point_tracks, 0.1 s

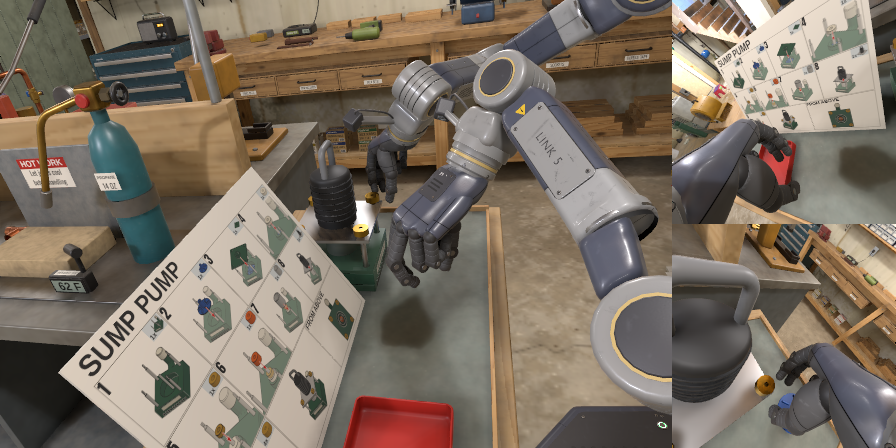R 90 -63 913, 5 88 46, -30 -43 85, 33, tips 14 23 124, 24 71 125, 6 71 125, -9 40 66, -21 39 59. L 117 56 620, 15 86 49, 92 -30 24, 33, tips 15 -22 124, 24 -71 125, 7 -71 125, -10 -40 66, -22 -39 59. Base. Camera 546, -15 -86 -49
0: (382.4, 127.7, 0.858)
1: (388.4, 195.0, 0.891)
2: (377.6, 184.6, 0.936)
3: (0.014, 0.023, 0.124)
4: (0.024, 0.071, 0.125)
5: (0.006, 0.071, 0.125)
6: (-0.009, 0.040, 0.066)
7: (-0.021, 0.039, 0.059)
10: (420.4, 182.7, 0.561)
11: (444.4, 260.5, 0.626)
12: (407.7, 273.7, 0.613)
13: (0.015, -0.022, 0.124)
14: (0.024, -0.071, 0.125)
15: (0.007, -0.071, 0.125)
16: (-0.010, -0.040, 0.066)
17: (-0.022, -0.039, 0.059)
base: (0.000, 0.000, 0.000)

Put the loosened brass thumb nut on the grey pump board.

0: (382.3, 128.3, 0.856)
1: (388.5, 195.6, 0.889)
2: (377.7, 185.2, 0.934)
3: (0.015, 0.023, 0.124)
4: (0.023, 0.071, 0.125)
5: (0.007, 0.071, 0.125)
10: (419.5, 182.9, 0.560)
11: (443.9, 260.6, 0.625)
12: (407.1, 273.9, 0.613)
17: (-0.021, -0.039, 0.059)
